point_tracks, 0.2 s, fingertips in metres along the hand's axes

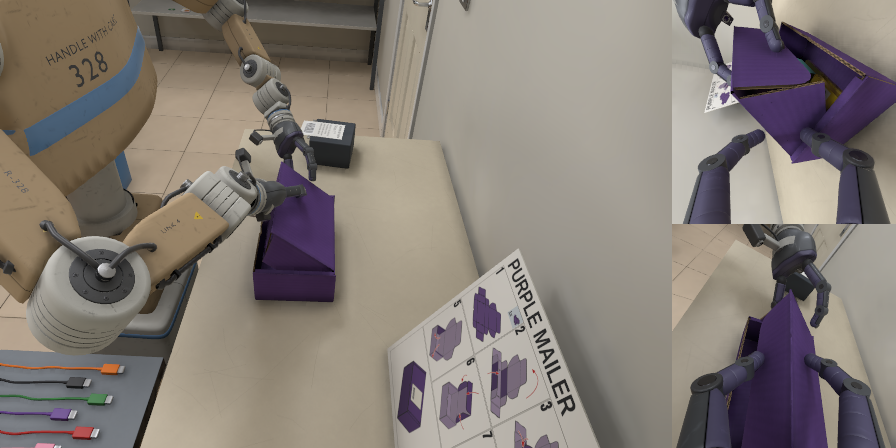R -105 -49 902, 24 -4 97, 93 -28 -24, 45, tips 0 -31 146, 0 31 147. L -65 -88 989, 36 87 -34, -42 48 77, 40, tips 0 27 145, 0 -30 147. Base. Camera 702, 6 -75 -66
0: (256.6, 196.9, 0.785)
1: (266.5, 202.8, 0.910)
2: (296.6, 193.0, 0.894)
3 thumb: (0.000, -0.031, 0.146)
4 index: (0.000, 0.031, 0.147)
10: (286.7, 136.8, 1.030)
11: (299.7, 189.3, 1.012)
12: (310.2, 173.9, 0.965)
13 thumb: (0.000, 0.027, 0.145)
14 index: (0.000, -0.030, 0.147)
base: (0.000, 0.000, 0.000)

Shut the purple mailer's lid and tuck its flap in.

0: (259.6, 206.4, 0.798)
1: (264.2, 210.7, 0.922)
2: (294.6, 204.2, 0.911)
3 thumb: (0.000, -0.029, 0.146)
4 index: (0.000, 0.030, 0.147)
10: (285.9, 140.3, 1.035)
11: (296.9, 195.0, 1.025)
12: (310.7, 175.8, 0.965)
13 thumb: (0.000, 0.045, 0.147)
